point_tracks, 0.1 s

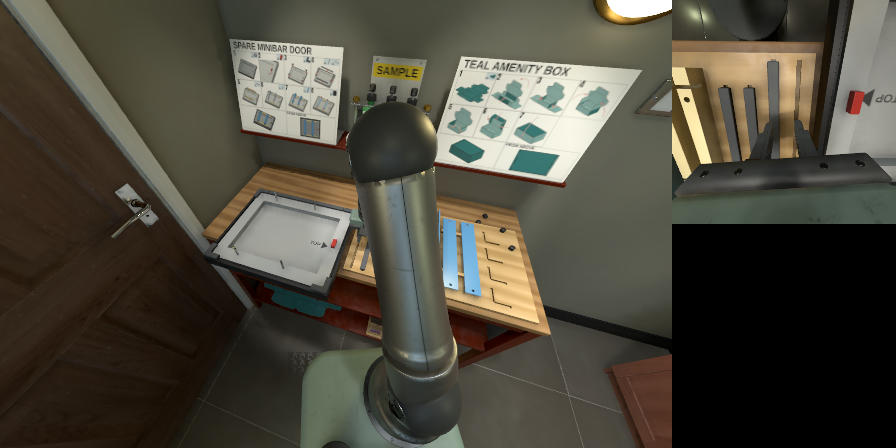R 101 53 786, 0 65 76, -98 -16 13, 29. Base. Camera 698, 0 -66 -75
0: (367.7, 215.0, 0.695)
1: (370.7, 239.4, 0.782)
2: (357.0, 237.1, 0.789)
base: (0.000, 0.000, 0.000)

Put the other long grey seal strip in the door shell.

0: (371.1, 219.0, 0.690)
1: (373.7, 243.6, 0.776)
2: (360.0, 240.4, 0.785)
